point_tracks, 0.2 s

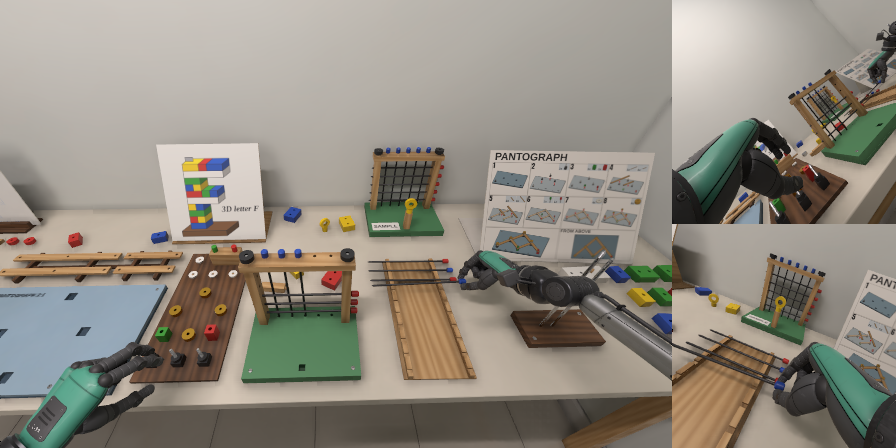R 307 136 678, -37 56 74, -1 -80 60, 1, tips 15 35 125, 16 58 126, 7 44 67, -10 42 60, -21 40 54. L -305 242 460, 34 8 94, -31 95 4, 36, tips 19 -16 126, 21 -67 126, 4 -67 125, -9 -33 68, -20 -33 62. Base. Head 0 35. Camera 1354, 0 -77 -64
0: (503.6, 255.7, 0.589)
1: (464.4, 283.8, 0.671)
2: (461.9, 275.7, 0.684)
3: (0.015, 0.035, 0.125)
4: (0.016, 0.058, 0.126)
5: (0.007, 0.044, 0.067)
6: (-0.010, 0.042, 0.060)
7: (-0.021, 0.040, 0.054)
10: (53.5, 412.9, 0.347)
11: (142.7, 388.0, 0.461)
12: (152.5, 356.1, 0.459)
13: (0.019, -0.016, 0.126)
14: (0.021, -0.067, 0.126)
15: (0.004, -0.067, 0.125)
16: (-0.009, -0.033, 0.068)
17: (-0.020, -0.033, 0.062)
base: (0.000, 0.000, 0.000)
head: (0.002, 0.616)

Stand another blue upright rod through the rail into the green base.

0: (503.6, 255.7, 0.589)
1: (464.3, 283.6, 0.672)
2: (461.9, 275.9, 0.684)
3: (0.017, 0.041, 0.123)
4: (0.017, 0.052, 0.124)
7: (-0.021, 0.040, 0.053)
10: (53.5, 413.0, 0.347)
11: (142.7, 388.1, 0.461)
12: (152.5, 356.1, 0.459)
16: (-0.010, -0.033, 0.067)
17: (-0.019, -0.033, 0.062)
